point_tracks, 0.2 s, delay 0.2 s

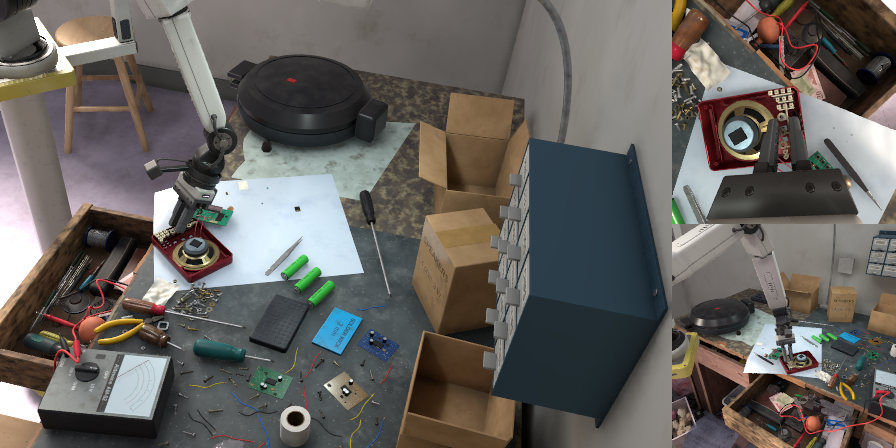R -298 -1 1308, -47 83 29, -62 -55 56, 12. Camera 926, 8 -75 -66
0: (203.5, 168.0, 1.273)
1: (181.3, 227.0, 1.299)
2: (173.0, 217.8, 1.317)

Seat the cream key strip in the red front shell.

0: (205.0, 175.5, 1.286)
1: (182.5, 233.2, 1.314)
2: (175.2, 225.1, 1.329)
